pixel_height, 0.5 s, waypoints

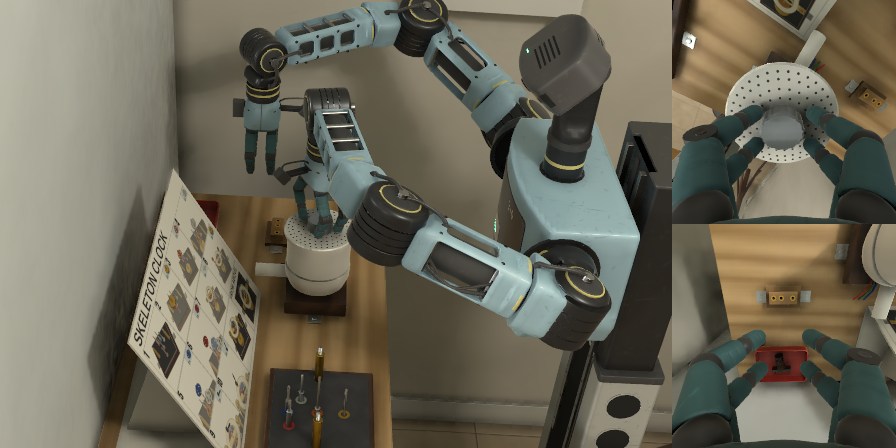R -74 1039 1601, 0 100 0, -1 0 -100, 34, tips 18 -25 131, 19 25 131, -19 25 131, -19 -25 131. L 38 1043 1428, 0 100 0, -49 0 87, 40, tips 18 29 131, 19 -28 131, -19 -29 131, -19 29 131. Base. Camera 1214, 4 59 80, 100 -6 0

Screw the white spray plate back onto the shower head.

R260158176500500500499i500500500m500499500r500501500 L319218172500486500477t500488500i500512500m500512500r500489500 B500500500
